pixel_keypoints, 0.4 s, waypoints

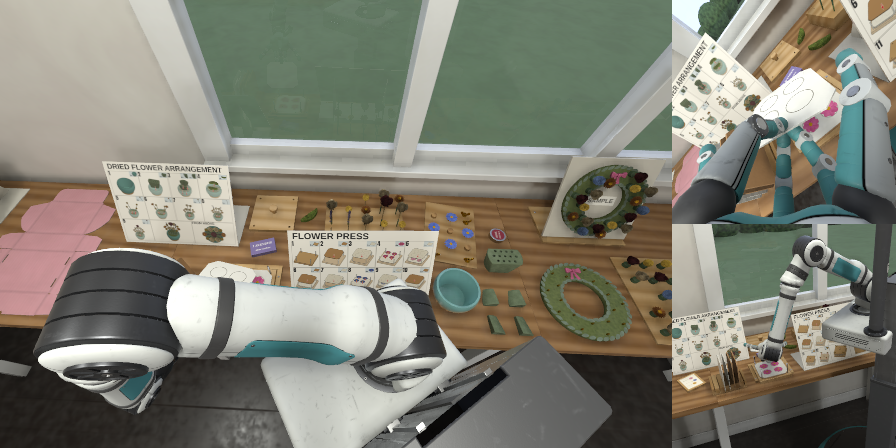R -334 201 778, 18 -43 88, -18 87 46, 0, tips 0 -5 145, 89 -29 145, 6 7 148, -6 8 147, -100 -32 140. Base. Camera 942, 0 -58 -82

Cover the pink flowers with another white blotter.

R380681599396622579396627575t500511493i500500500m490486490r510487490l500500500 B500500500
